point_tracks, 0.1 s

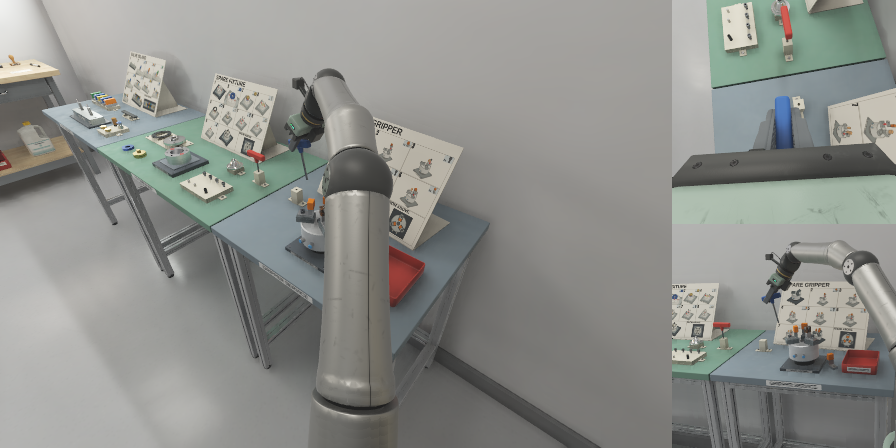R -112 -221 893, -43 38 82, 70 -43 57, 17. Camera 607, 0 -79 -61
0: (310.9, 116.5, 0.794)
1: (290.0, 146.3, 0.882)
2: (300.2, 142.4, 0.903)

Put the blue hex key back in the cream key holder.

0: (310.1, 124.6, 0.844)
1: (287.5, 146.8, 0.933)
2: (294.8, 143.7, 0.950)
